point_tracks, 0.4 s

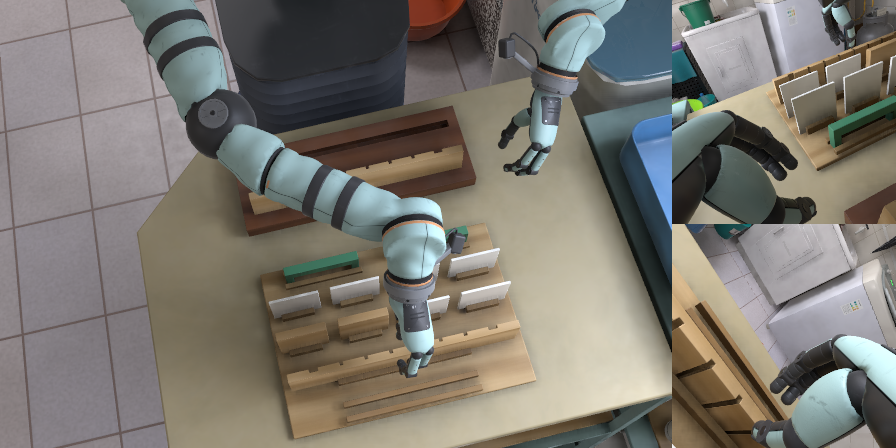R 95 171 1165, -19 43 88, 22 89 -39, 26, tips 13 20 105, 18 58 106, 3 58 105. L 257 -103 1263, -45 44 78, -22 -90 38, 26, tips 13 -20 104, 18 -58 105, 4 -58 105. Base. Camera 1232, -5 -39 -92
0: (428.8, 318.3, 1.060)
1: (399.7, 331.5, 1.174)
2: (408.1, 363.1, 1.156)
3: (0.013, 0.020, 0.105)
4: (0.018, 0.058, 0.106)
5: (0.003, 0.058, 0.105)
10: (559.7, 109.8, 1.169)
11: (502.6, 140.6, 1.272)
12: (511.9, 167.3, 1.254)
13: (0.013, -0.020, 0.104)
14: (0.018, -0.058, 0.105)
15: (0.004, -0.058, 0.105)
base: (0.000, 0.000, 0.000)

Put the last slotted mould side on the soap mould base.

0: (428.3, 318.8, 1.063)
1: (399.7, 333.3, 1.177)
2: (407.3, 362.1, 1.160)
3: (0.013, 0.023, 0.104)
4: (0.018, 0.056, 0.105)
5: (0.003, 0.056, 0.105)
10: (559.6, 110.1, 1.169)
11: (502.5, 140.8, 1.271)
12: (511.9, 167.6, 1.253)
14: (0.018, -0.059, 0.105)
